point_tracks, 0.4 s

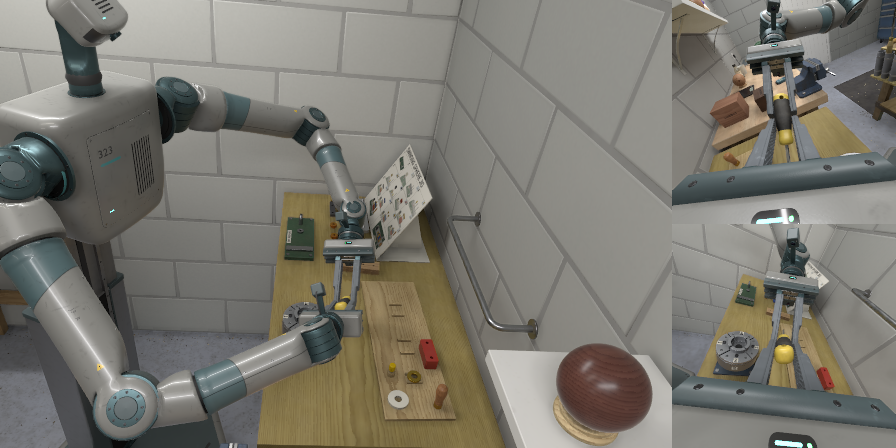R 16 196 1190, 19 -9 98, 98 -3 -19, 31. L 22 187 1223, -9 82 -57, -98 3 19, 30. Camera 1043, 8 -83 -54
0: (332.3, 319.4, 1.072)
1: (331.4, 305.5, 1.195)
2: (352.5, 305.5, 1.185)
10: (347.8, 257.2, 1.291)
11: (334.2, 299.4, 1.228)
12: (354.2, 299.4, 1.219)

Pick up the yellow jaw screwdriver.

0: (332.6, 323.1, 1.073)
1: (333.2, 309.5, 1.194)
2: (350.3, 309.2, 1.187)
10: (347.9, 253.9, 1.293)
11: (328.4, 296.0, 1.232)
12: (361.0, 295.8, 1.217)
